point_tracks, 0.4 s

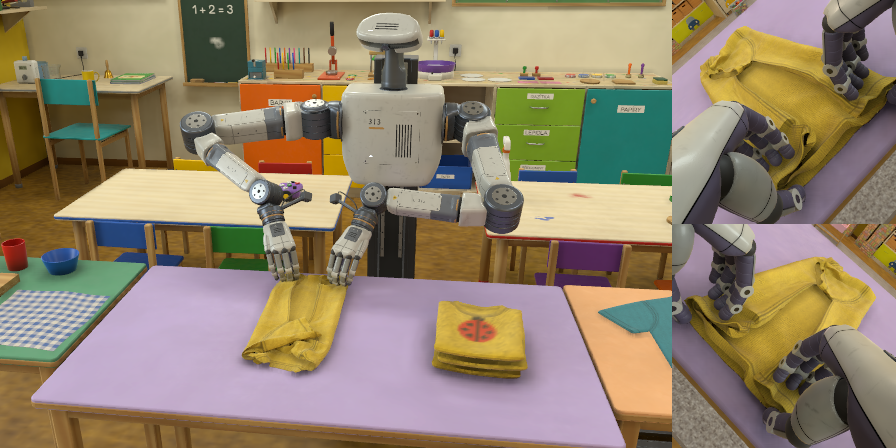R -113 128 1684, 17 93 32, 22 28 -93, 26, tips 15 26 124, 21 67 125, 4 68 125, -13 66 122, -28 71 110. L 6 136 1663, -16 92 36, 47 -26 85, 27, tips 15 -25 124, 21 -67 125, 4 -68 124, -13 -66 122, -27 -71 110. Camera 752, -1 -93 -37
0: (282.1, 229.4, 1.646)
1: (290.0, 269.3, 1.706)
2: (292.8, 275.6, 1.662)
3: (0.015, 0.026, 0.124)
4: (0.021, 0.067, 0.125)
5: (0.004, 0.068, 0.125)
6: (-0.013, 0.066, 0.122)
7: (-0.028, 0.071, 0.110)
10: (345.2, 233.4, 1.619)
11: (341.6, 273.2, 1.683)
12: (333.1, 279.2, 1.643)
13: (0.015, -0.025, 0.124)
14: (0.021, -0.067, 0.125)
15: (0.004, -0.068, 0.124)
16: (-0.013, -0.066, 0.122)
17: (-0.027, -0.071, 0.110)

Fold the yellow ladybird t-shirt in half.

0: (282.5, 230.3, 1.646)
1: (290.8, 270.8, 1.701)
2: (292.8, 275.5, 1.670)
3: (0.015, 0.033, 0.124)
4: (0.021, 0.061, 0.125)
5: (0.004, 0.061, 0.125)
6: (-0.013, 0.057, 0.122)
7: (-0.028, 0.062, 0.110)
10: (345.0, 234.1, 1.620)
11: (340.5, 274.4, 1.679)
12: (334.1, 279.0, 1.649)
13: (0.015, -0.031, 0.124)
14: (0.021, -0.061, 0.125)
15: (0.004, -0.061, 0.125)
16: (-0.013, -0.058, 0.122)
17: (-0.027, -0.062, 0.110)
